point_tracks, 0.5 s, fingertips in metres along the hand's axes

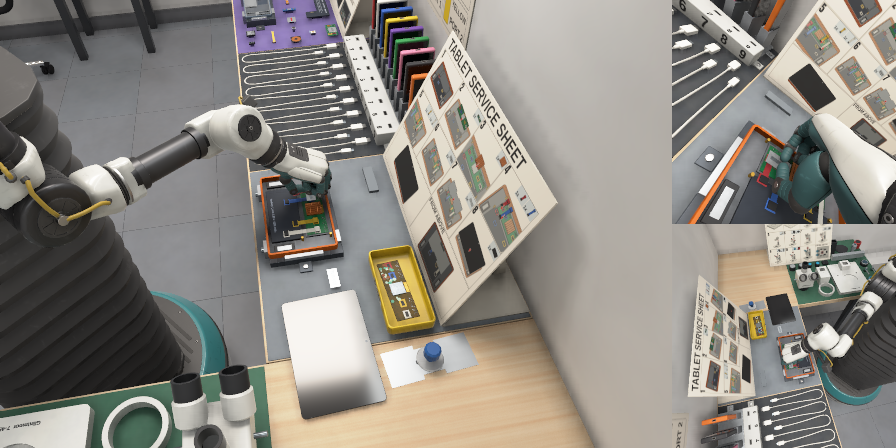R -50 -62 1031, 5 64 77, 98 -17 7, 0, tips 17 35 107, 19 52 108, 7 43 74, -10 40 66, -21 39 60. Base. Camera 1541, -2 -64 -77
0: (303.2, 145.4, 0.938)
1: (304.4, 192.1, 1.030)
2: (314.4, 190.4, 1.031)
3 thumb: (0.017, 0.035, 0.107)
4 index: (0.019, 0.052, 0.108)
5 middle: (0.007, 0.043, 0.074)
6 ring: (-0.010, 0.040, 0.066)
7 little: (-0.021, 0.039, 0.060)
base: (0.000, 0.000, 0.000)

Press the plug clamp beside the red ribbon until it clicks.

0: (303.4, 146.7, 0.941)
1: (304.6, 193.2, 1.033)
2: (314.5, 191.5, 1.034)
3 thumb: (0.017, 0.041, 0.106)
5 middle: (0.007, 0.043, 0.075)
7 little: (-0.021, 0.039, 0.059)
